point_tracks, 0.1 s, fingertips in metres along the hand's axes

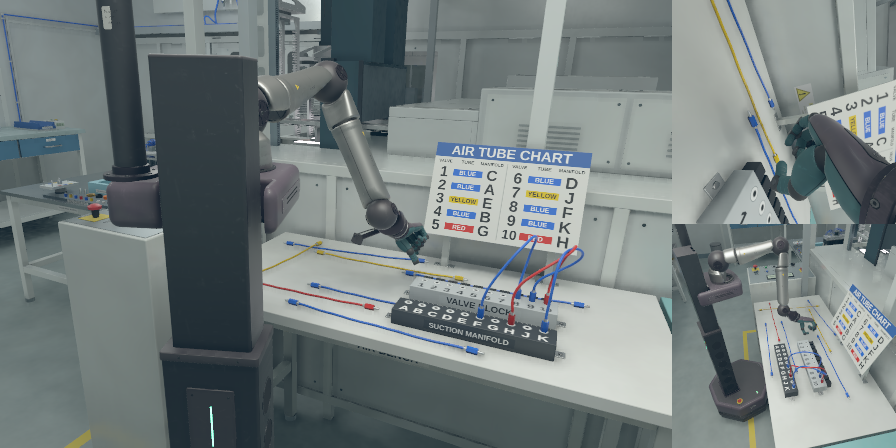R 232 97 1325, 55 79 28, 16 -43 89, 14, tips 17 27 106, 17 68 108, 6 43 74, -10 40 66, -21 39 59. Base. Camera 554, 2 -96 -29
0: (395.7, 223.9, 1.292)
1: (417.8, 260.6, 1.310)
2: (417.9, 254.7, 1.340)
3 thumb: (0.017, 0.027, 0.106)
4 index: (0.017, 0.068, 0.108)
5 middle: (0.006, 0.043, 0.074)
6 ring: (-0.010, 0.040, 0.066)
7 little: (-0.021, 0.039, 0.059)
base: (0.000, 0.000, 0.000)

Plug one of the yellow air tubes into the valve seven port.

0: (349.0, 223.1, 1.336)
1: (365.3, 260.1, 1.368)
2: (362.8, 255.1, 1.399)
3 thumb: (0.018, 0.026, 0.107)
4 index: (0.017, 0.067, 0.108)
6 ring: (-0.010, 0.040, 0.067)
